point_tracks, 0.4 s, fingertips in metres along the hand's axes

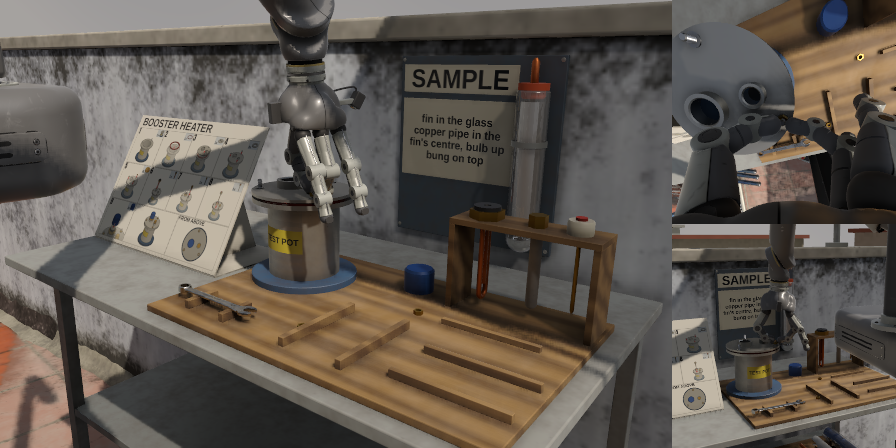R -35 -52 980, 5 94 35, 48 28 -83, 5, tips 0 -16 159, 30 98 175, 0 12 160, -30 98 175. Base. Camera 385, 0 -97 -26
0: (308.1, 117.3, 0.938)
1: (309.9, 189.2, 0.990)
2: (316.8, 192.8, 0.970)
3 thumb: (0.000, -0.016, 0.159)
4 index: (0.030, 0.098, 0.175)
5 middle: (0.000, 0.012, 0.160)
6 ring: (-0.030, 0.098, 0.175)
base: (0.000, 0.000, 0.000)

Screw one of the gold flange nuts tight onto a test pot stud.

0: (306.7, 118.0, 0.938)
1: (314.0, 190.0, 0.988)
2: (309.0, 193.6, 0.971)
3 thumb: (0.000, 0.007, 0.142)
5 middle: (0.000, -0.021, 0.133)
6 ring: (-0.030, 0.094, 0.177)
